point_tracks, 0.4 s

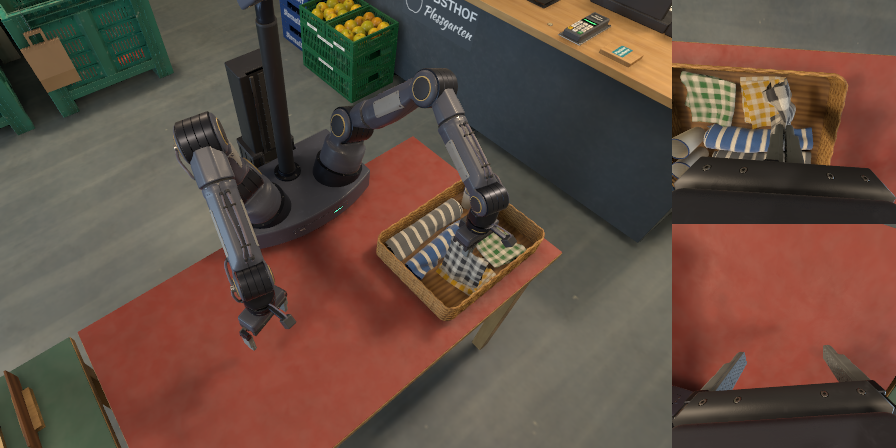R -167 250 1089, 1 60 80, -56 67 -49, 110. L 364 75 1227, 1 59 81, -81 48 -34, 2. Base. Camera 1216, -1 -59 -80
0: (260.0, 302.6, 0.992)
1: (283.4, 304.6, 1.121)
2: (249.7, 346.0, 1.057)
10: (477.3, 224.4, 1.130)
11: (463.7, 252.1, 1.223)
12: (469.4, 248.0, 1.230)
base: (0.000, 0.000, 0.000)

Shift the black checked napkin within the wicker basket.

0: (260.0, 302.6, 0.992)
1: (283.4, 304.7, 1.121)
2: (249.7, 346.0, 1.057)
10: (478.4, 223.6, 1.131)
11: (464.5, 251.4, 1.224)
12: (470.6, 247.2, 1.232)
